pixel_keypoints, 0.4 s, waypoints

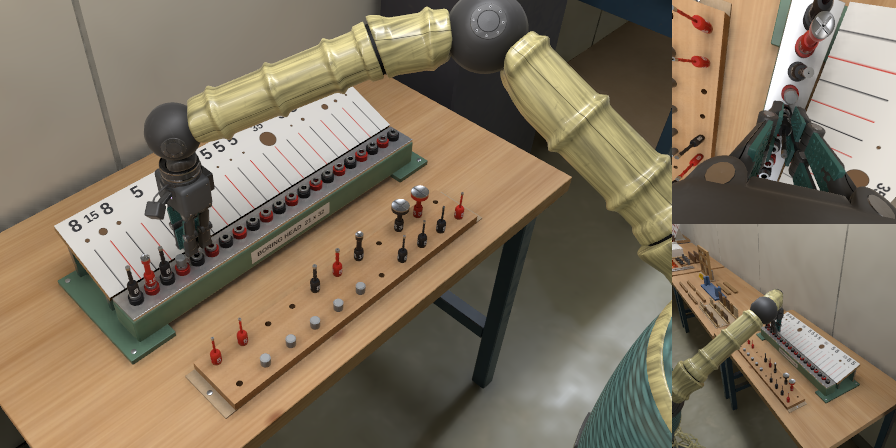R -247 25 1266, -1 71 70, -70 -51 51, 13. Base. Camera 1043, 0 -71 -70

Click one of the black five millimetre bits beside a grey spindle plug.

R349449506361529508355521503 B500500500
